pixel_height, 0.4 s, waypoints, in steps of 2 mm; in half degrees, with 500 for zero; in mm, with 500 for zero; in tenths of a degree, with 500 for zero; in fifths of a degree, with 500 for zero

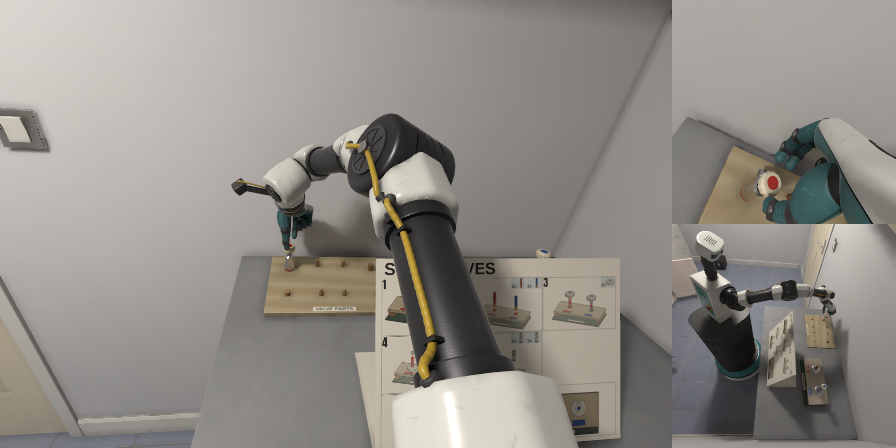R -88 438 697, 0 100 0, 7 0 100, 39, tips 15 20 125, 23 74 126, 6 74 125, -10 40 66, -21 39 60. Base. Head -55 26. Camera 1406, 3 48 87, 100 -7 0

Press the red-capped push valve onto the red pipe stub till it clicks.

R288245473500500500501t500500500i500500500m500500500r500500500l500500500 B500500500
